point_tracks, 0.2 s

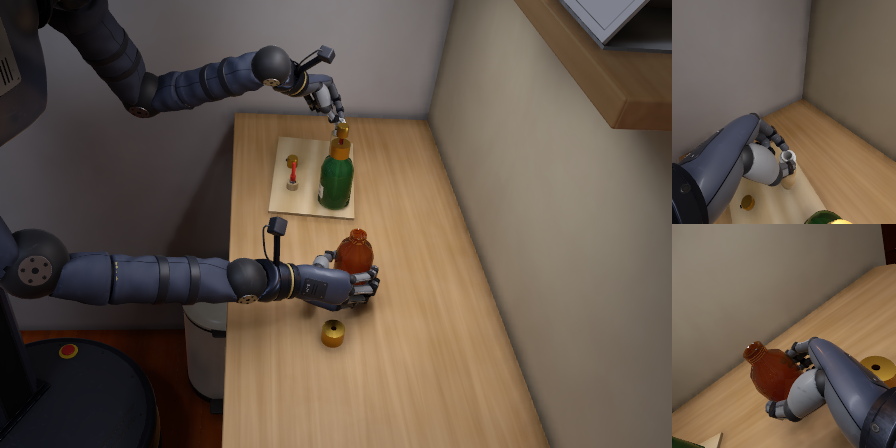R 32 73 1156, 44 -24 87, 86 40 -32, 62, tips 15 8 124, 21 84 125, 4 86 125, -13 85 122, -28 83 110. L 6 -224 1365, 47 73 50, -21 64 -74, 5, tips 16 -33 124, 15 -63 125, 6 -44 71, -10 -40 63, -21 -39 57. Base. Camera 865, 11 -75 -65
0: (322.5, 285.0, 1.052)
1: (333.2, 254.1, 1.169)
2: (372.5, 273.2, 1.143)
3: (0.015, 0.008, 0.124)
4: (0.021, 0.084, 0.125)
5: (0.004, 0.086, 0.125)
6: (-0.013, 0.085, 0.122)
7: (-0.028, 0.083, 0.110)
10: (310.5, 70.0, 1.305)
11: (336.6, 120.9, 1.356)
12: (339.1, 114.7, 1.374)
13: (0.016, -0.033, 0.124)
14: (0.015, -0.063, 0.125)
15: (0.006, -0.044, 0.071)
16: (-0.010, -0.040, 0.063)
17: (-0.021, -0.039, 0.057)
base: (0.000, 0.000, 0.000)

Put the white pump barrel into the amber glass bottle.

0: (322.9, 285.2, 1.052)
1: (337.3, 256.1, 1.167)
2: (368.9, 271.5, 1.146)
3: (0.015, 0.025, 0.123)
4: (0.020, 0.077, 0.125)
5: (0.004, 0.081, 0.124)
6: (-0.013, 0.082, 0.122)
10: (310.8, 70.3, 1.305)
11: (337.1, 120.6, 1.358)
12: (339.1, 115.7, 1.373)
13: (0.016, -0.041, 0.122)
14: (0.017, -0.055, 0.123)
15: (0.006, -0.044, 0.069)
16: (-0.010, -0.040, 0.060)
17: (-0.020, -0.040, 0.055)
